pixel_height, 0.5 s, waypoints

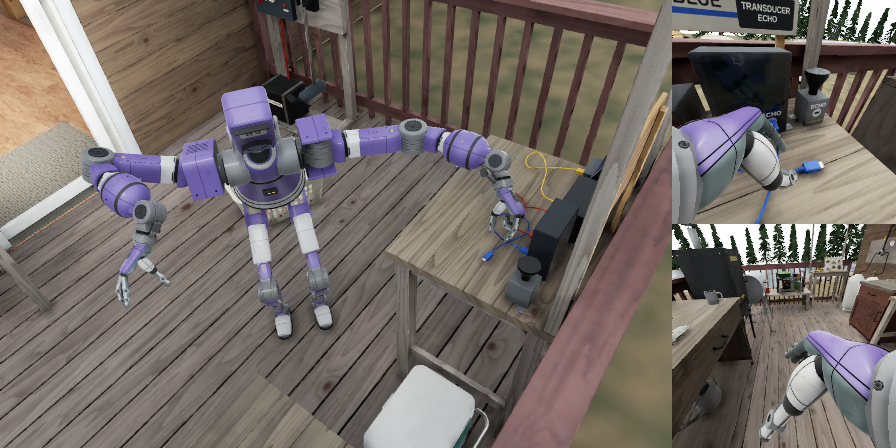R -635 1102 844, 30 82 -49, -85 0 -53, 96, tips 15 -12 123, 21 106 124, 4 106 125, -13 107 122. L 389 1196 1063, -40 82 -41, -72 0 69, 20, tips 15 -23 124, 15 -72 126, 7 -43 74, -10 -41 66. Base. Camera 1256, -7 72 69, 100 10 0

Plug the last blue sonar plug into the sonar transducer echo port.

R146292155t500500500i500500500r500500500 L497236053500500500501t500500500i500500500m500500500r500500499 B500500500
